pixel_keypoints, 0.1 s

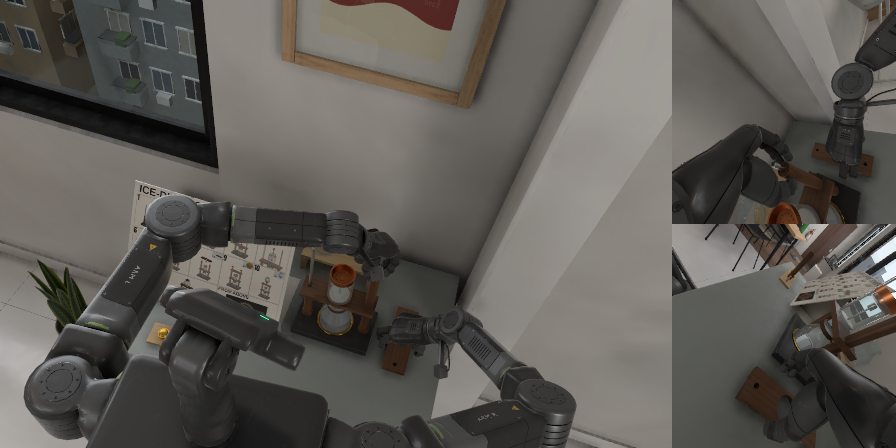R 158 303 1400, -4 51 86, -95 -28 12, 72, tips 15 3 125, 24 90 125, 6 90 125, -10 40 66, -21 39 60. L 91 108 1263, -7 63 78, -84 38 -38, 22, tips 15 -28 124, 24 -65 126, 6 -65 126, -10 -43 55, -22 -42 51. Base. Camera 2037, 9 -64 -76

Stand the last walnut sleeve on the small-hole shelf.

R570657500582692500544673500t500499500i500500500m500500500r500500500l500500500 L547522500531578499549564501t500500500i500500500m500498500r500501504l500501503 B500500500
